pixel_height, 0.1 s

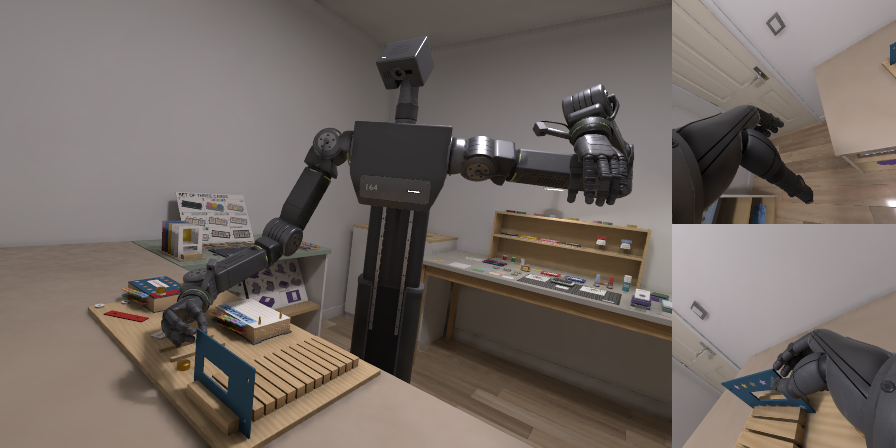R -220 289 595, 74 18 -65, -66 0 -75, 8, tips 13 29 104, 20 50 106, 6 49 105, -8 34 55, -18 33 50. L 429 -19 609, 0 100 0, 29 0 96, 81, tips 13 10 103, 18 -89 104, 3 -90 105, -11 -90 102, -24 -88 86. Base. Camera 400, 1 12 99, 99 -10 0

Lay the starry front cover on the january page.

R197334110500500500492t500505500i499494500m500495500r500500499l500500500 L581197419 B500500500
